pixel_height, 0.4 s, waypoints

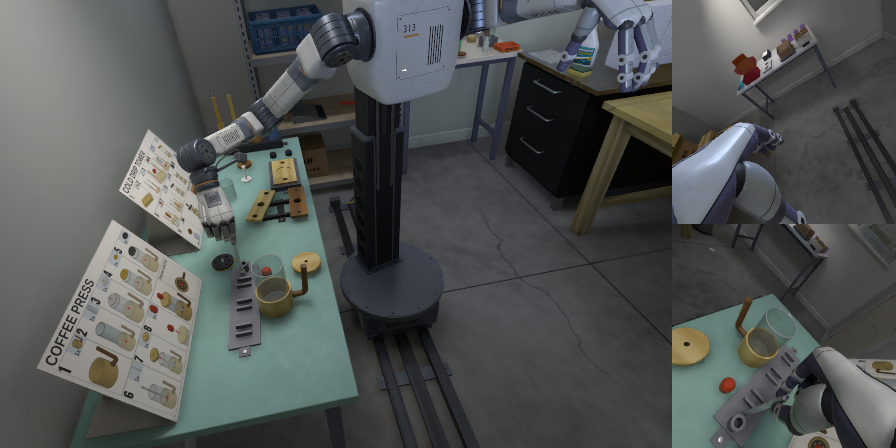R -317 630 751, 0 100 0, 43 0 -91, 0, tips 15 36 124, 16 55 125, 6 44 72, -10 40 64, -21 39 58. L 400 232 637, 0 100 0, -43 0 90, 96, tips 15 12 123, 21 -106 124, 4 -106 125, -13 -107 122, -28 -104 102. Base. Camera 776, -5 63 78, 100 8 0

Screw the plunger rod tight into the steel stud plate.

R230235155500500500500t501512496i502489496m500500495r500500495l500500496 L593072544 B500500500
